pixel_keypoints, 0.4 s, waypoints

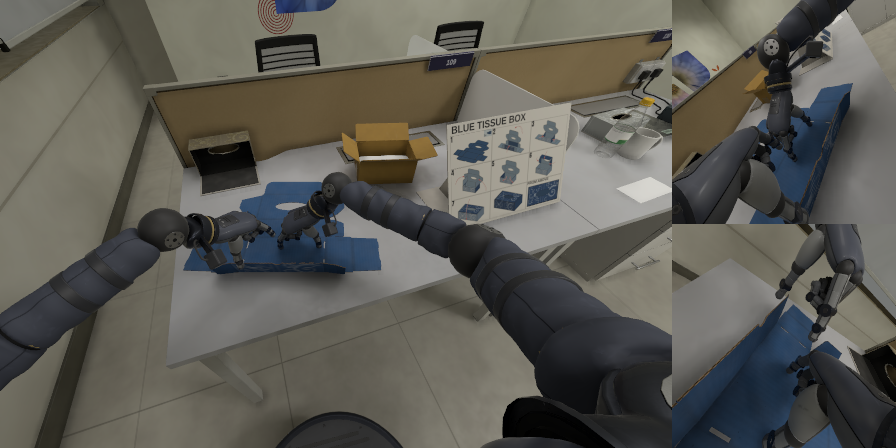R -101 61 745, 0 66 75, -100 2 -2, 62, tips 12 -5 123, 13 99 124, 6 44 73, -10 41 65, -22 40 58. L -190 58 644, 12 58 81, -61 68 -40, 62, tips 15 6 125, 15 -99 125, 6 -44 74, -10 -40 66, -21 -39 59. Base. Head -12 48. Camera 607, 0 -67 -74

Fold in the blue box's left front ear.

R459493513478536510451537511t504503501i501497502m500500499r500500500l500500500 L388491487397553491425527472t501500500i500500500m500500500r500500500l500500500 B500500500 E499500
